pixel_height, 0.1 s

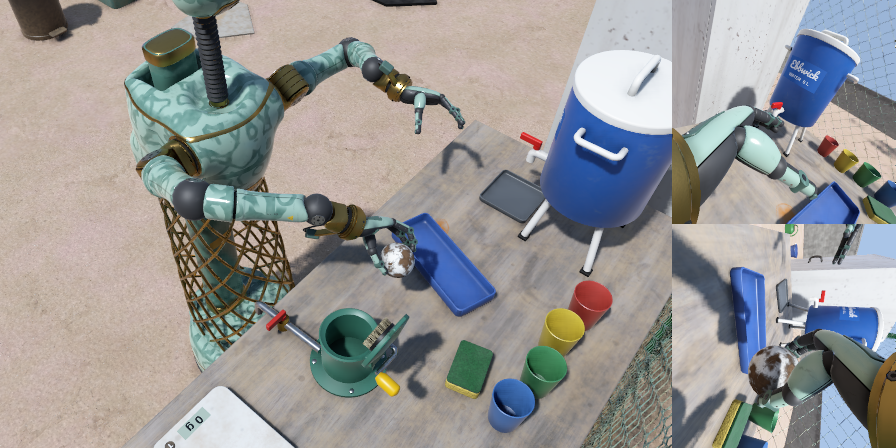R 118 938 707, 50 73 -46, 71 -4 71, 60, tips 13 3 105, 18 76 106, 3 75 105. L 225 868 1008, 24 31 -92, -97 -1 -26, 81, tips 13 10 103, 18 -89 104, 3 -89 105. Camera 1083, 0 76 64, 100 0 0

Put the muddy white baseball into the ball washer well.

R379267159501502502485t501518499i499488500m500494500 L438125215500500500500
